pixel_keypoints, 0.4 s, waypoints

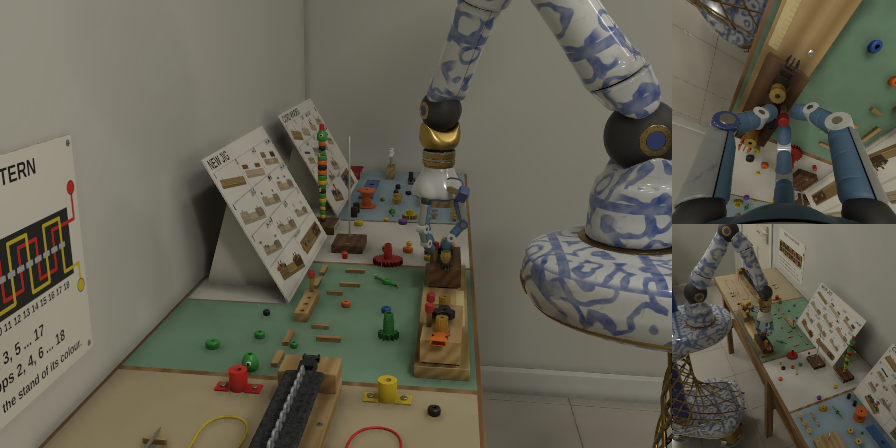R 188 36 1368, 0 96 27, -99 -4 15, 19, tips 0 -17 146, 15 9 147, -16 9 146. Base. Camera 503, -1 -96 -27

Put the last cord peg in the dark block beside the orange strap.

R600428498610521498587520499t500498501i502501500m499500500 B500500500
